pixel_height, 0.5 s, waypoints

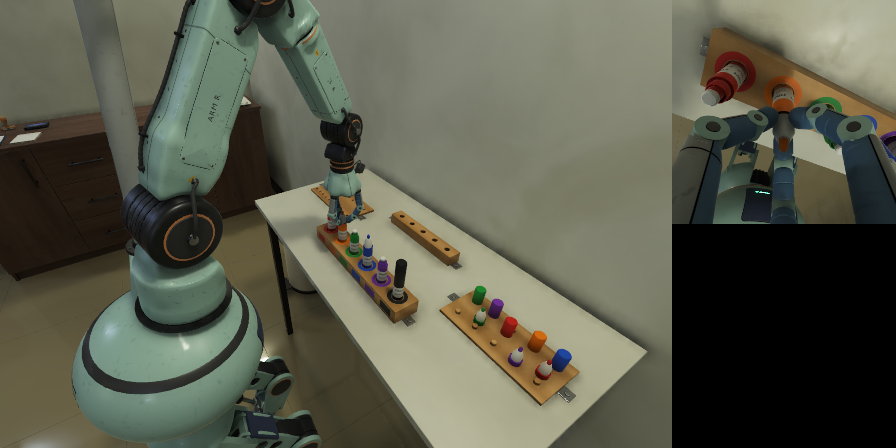R 7 496 727, 0 100 0, 44 0 -90, 12, tips 0 -14 146, 12 6 144, -13 7 144. Base. Camera 609, -1 58 82, 100 2 0

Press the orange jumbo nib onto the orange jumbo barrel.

R342217114500500501499t500499500i501501501m500501501 B500500500
